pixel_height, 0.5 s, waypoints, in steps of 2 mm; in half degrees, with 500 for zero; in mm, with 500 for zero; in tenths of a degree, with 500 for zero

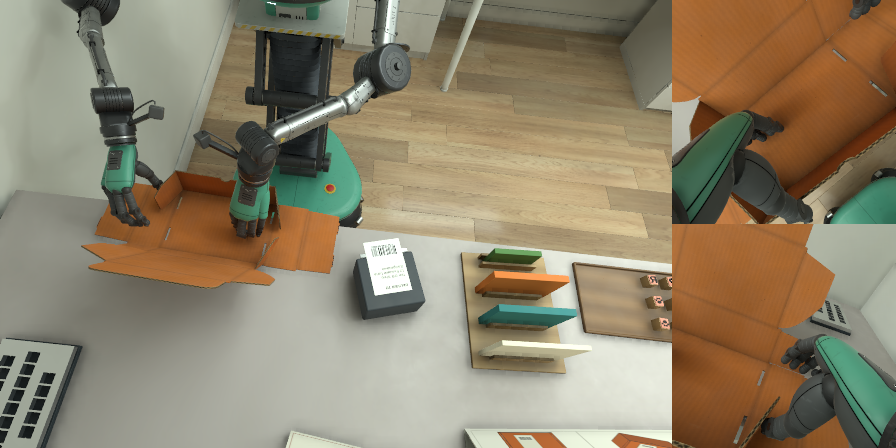R -354 783 428, 31 92 -23, -20 -18 -96, 74, tips 13 2 124, 21 91 125, 4 91 125, -12 91 121, -27 89 109. L -150 795 445, -1 90 44, 27 -42 87, 96, tips 16 10 123, 21 -105 124, 4 -110 123, -12 -107 121, -28 -103 103. Base. Camera 1689, 5 89 45, 100 -6 0

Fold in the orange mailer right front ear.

R179208444500500500497t503503500i500500500m500499500r500500500l499503499 L249206440504500499500t500497501i500499500m499484497r500500500l500499499 B500500500
